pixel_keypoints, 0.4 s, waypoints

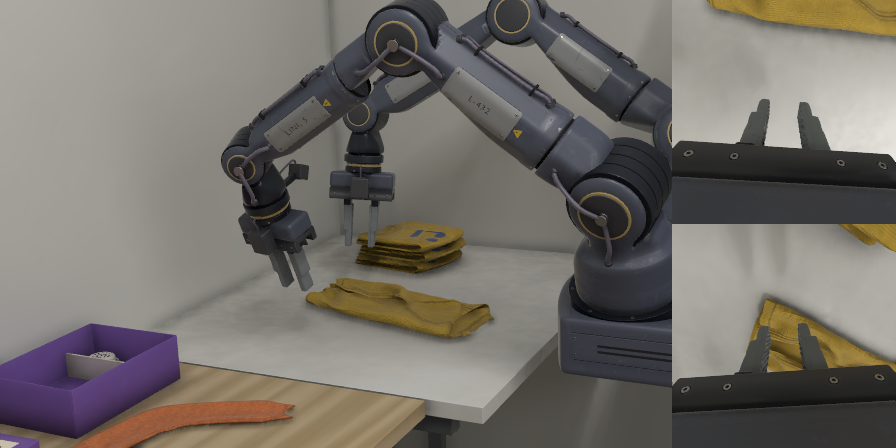R 43 28 1992, -4 99 12, 99 6 -15, 30. L -62 86 1731, 29 83 47, 74 12 -66, 31. Base. Camera 1362, -5 -97 -23

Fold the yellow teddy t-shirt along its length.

R526421500512523490533521510 L434481517468582515445575515
